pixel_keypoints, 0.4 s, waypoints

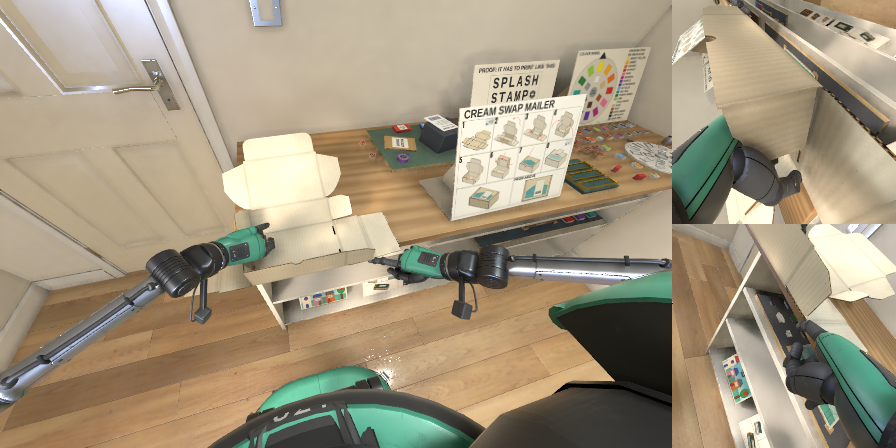R 171 147 589, -13 57 81, -83 -51 23, 0, tips 27 84 86, 26 140 101, 5 40 64, -10 38 58, -19 35 99. L -216 46 583, -26 -20 95, -97 11 -24, 22, tips 18 -24 122, 16 -90 125, 6 -33 87, -10 -30 81, -28 -88 109. Base. Head -14 45. Camera 1307, 3 -63 -78

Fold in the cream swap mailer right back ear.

R581523476568565476557557476t500500500i503509488m500500500r500500500l501501501 L412554515407531509427528514t500499500i506497500m500500500r500500500l500500500 B500500500 E500500
